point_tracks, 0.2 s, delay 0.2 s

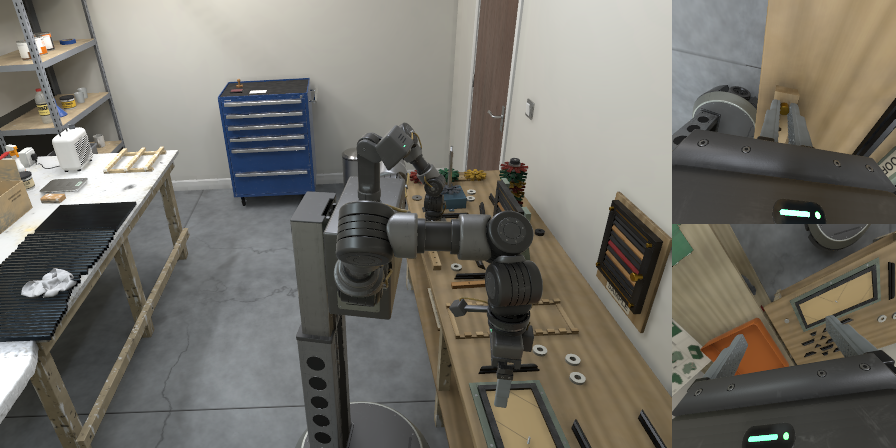R 301 278 942, 5 87 49, 22 -49 84, 110. L 412 90 2197, 5 87 49, 100 -4 -4, 13. Base. Camera 2001, -5 -87 -49
0: (505.7, 323.9, 0.883)
1: (500.1, 401.7, 0.887)
2: (496.4, 349.2, 0.997)
10: (432.1, 219.7, 2.137)
11: (434.7, 243.9, 2.196)
12: (427.1, 244.2, 2.197)
base: (0.000, 0.000, 0.000)

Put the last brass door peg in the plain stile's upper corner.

0: (506.0, 323.6, 0.883)
1: (500.4, 401.5, 0.888)
2: (496.7, 349.0, 0.997)
10: (432.2, 217.1, 2.132)
11: (433.5, 241.5, 2.190)
12: (428.8, 241.6, 2.191)
base: (0.000, 0.000, -0.001)
